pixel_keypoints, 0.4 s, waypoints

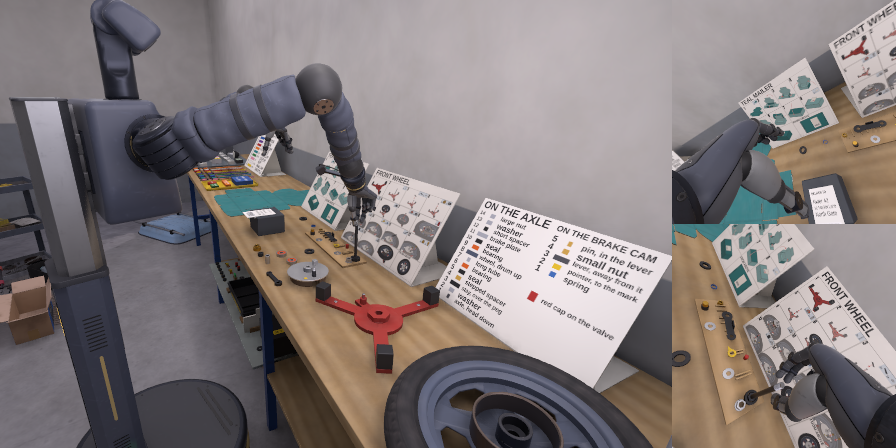R 67 -12 1153, -2 94 33, 43 -29 85, 23, tips 15 28 124, 24 65 126, 6 66 125, -10 40 66, -21 39 60. L -219 -272 1358, -2 94 34, -75 21 -63, 96, tips 15 12 123, 21 -106 124, 4 -106 125, -13 -107 122, -28 -104 102. Base. Camera 523, 2 -94 -34

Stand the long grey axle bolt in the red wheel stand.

R521441502516500499523492506t500500500i500500499m500500500r500500500l500500500 L440341500 B500500500
